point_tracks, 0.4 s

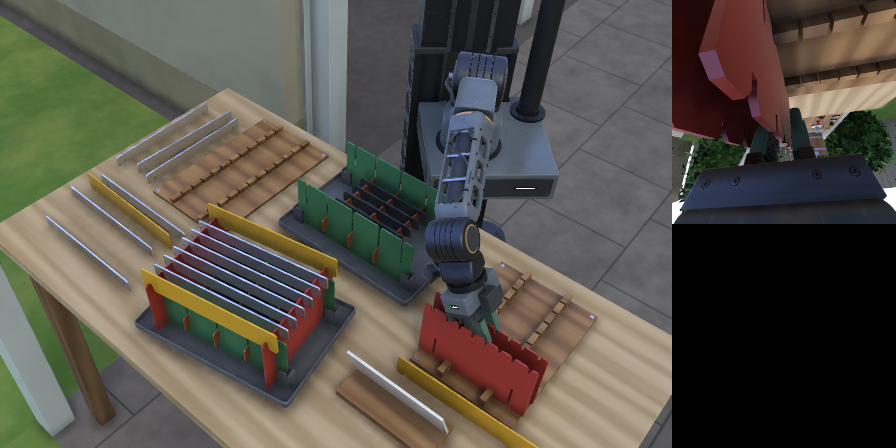R 257 185 1271, 36 84 40, 65 -53 54, 18. Base. Camera 1952, 0 -70 -71
0: (463.5, 272.9, 1.223)
1: (477.6, 336.2, 1.260)
2: (489.4, 323.0, 1.281)
base: (0.000, 0.000, 0.000)

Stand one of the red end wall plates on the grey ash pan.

0: (463.5, 273.4, 1.223)
1: (480.4, 333.5, 1.265)
2: (486.6, 326.5, 1.276)
